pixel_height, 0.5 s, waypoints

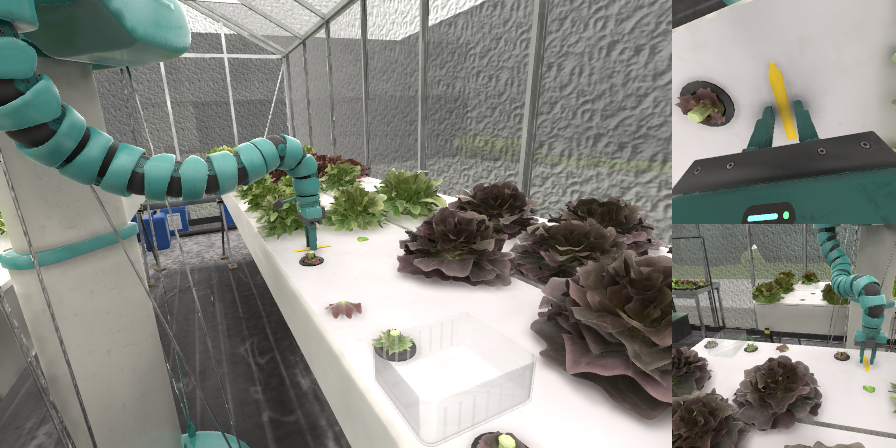R -92 337 964, 0 100 0, -34 0 94, 28. Camera 350, -2 28 96, 100 6 0

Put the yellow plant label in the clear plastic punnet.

R311245010500500500496
